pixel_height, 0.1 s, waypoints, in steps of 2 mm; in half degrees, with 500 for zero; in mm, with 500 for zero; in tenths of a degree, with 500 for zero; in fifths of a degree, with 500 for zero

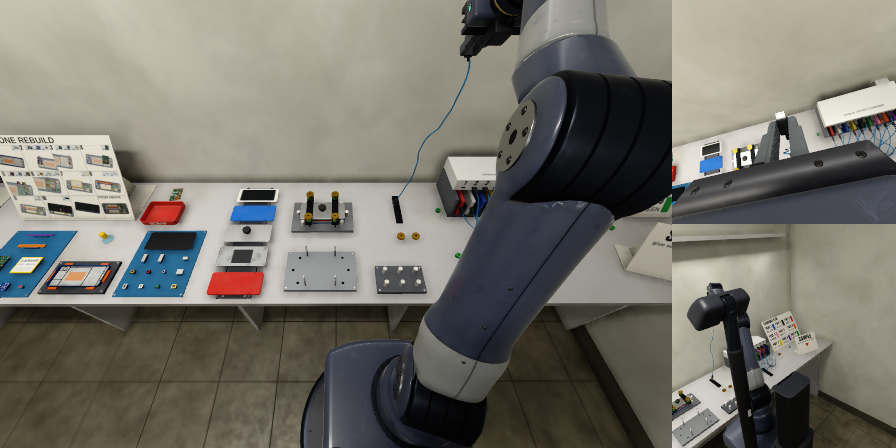R 284 204 628, 0 76 65, 100 0 0, 15. Base. Head 0 52. Camera 1541, 0 79 61, 100 0 0

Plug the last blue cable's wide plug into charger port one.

R471047669500500500485 B469409500 E499499
